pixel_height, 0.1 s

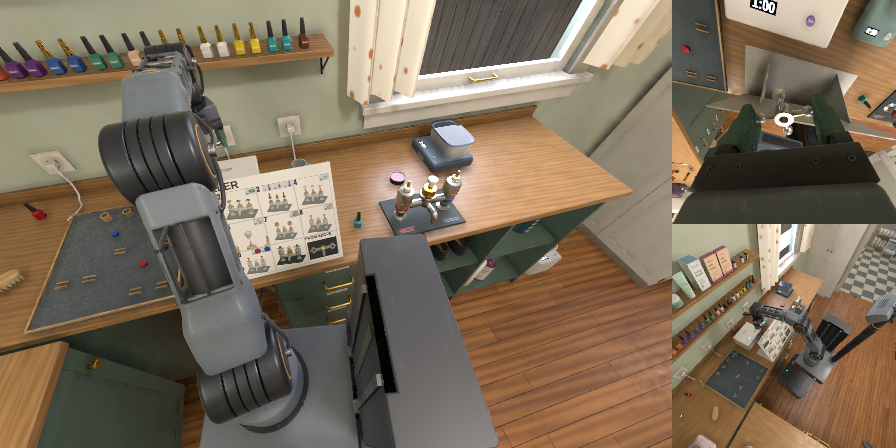R -323 412 572, 0 100 0, 76 0 65, 65. Base. Head -95 52. Camera 739, 0 79 62, 100 0 0

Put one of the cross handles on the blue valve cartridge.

R207145328500500500490 B441500501 E501500
